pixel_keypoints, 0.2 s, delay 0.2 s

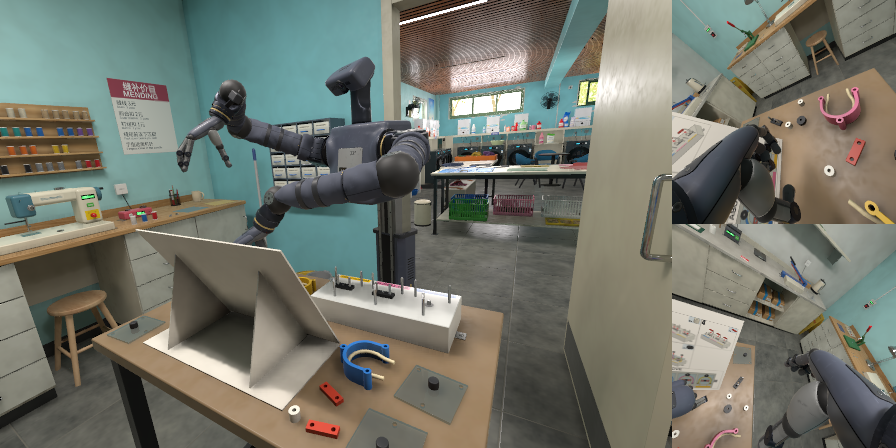R -365 -166 874, 7 97 25, -86 18 -47, 96, tips 15 -12 123, 21 106 124, 4 106 125, -13 107 122, -28 104 102. L -233 128 863, 8 96 25, 99 -5 -13, 30, tips 16 -16 107, 16 -78 108, 6 -44 74, -10 -40 66, -21 -39 60. Base. Camera 415, -7 -97 -25

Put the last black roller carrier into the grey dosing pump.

R364345500 L375514508393573515371577498t500500501i500500500m500500500r500500499l500500500 B500500500
